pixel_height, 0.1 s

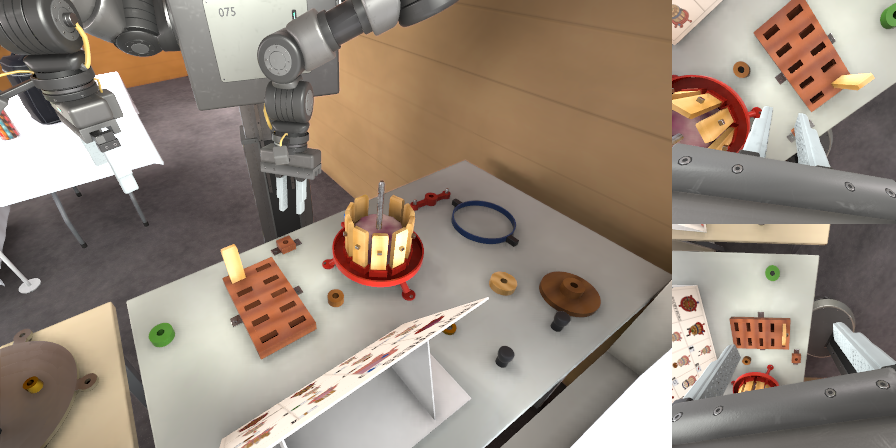R -363 289 477, 0 100 0, -73 0 69, 110. L -106 447 578, -7 97 -23, -95 0 31, 28. Base. Camera 669, -2 65 76, 100 3 0

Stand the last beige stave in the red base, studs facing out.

R112169380 L260213212500535500500 B500500500
